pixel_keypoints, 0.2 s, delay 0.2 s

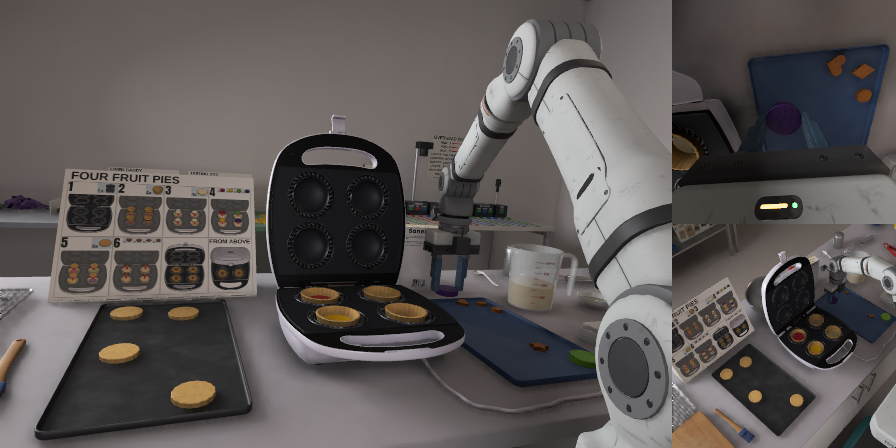R 243 133 941, -7 99 16, 95 2 30, 49. Base. Camera 327, 7 -99 -15

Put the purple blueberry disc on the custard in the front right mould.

R600491392580581393608581393 B500500500
